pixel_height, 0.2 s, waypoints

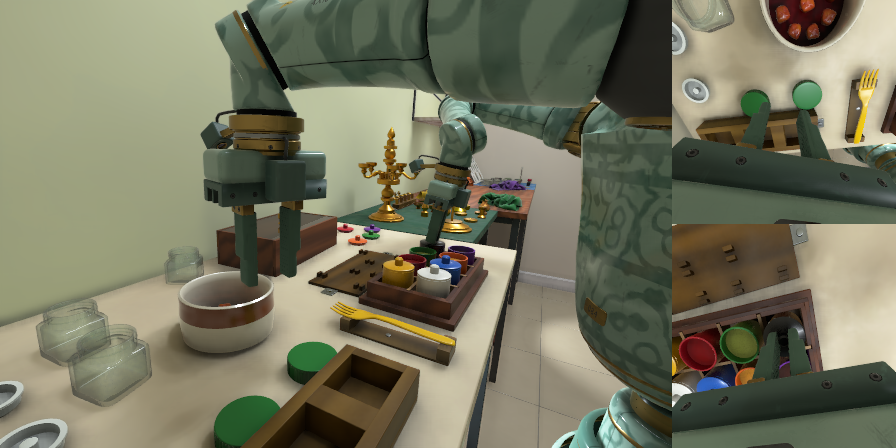R 214 185 713, -15 98 10, 54 0 84, 12. L -66 128 341, 0 100 0, 78 0 62, 34. Base. Camera 265, 1 22 97, 100 -3 0

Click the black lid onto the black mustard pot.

R432230091500500499488 L267267136500500500500 B500500500
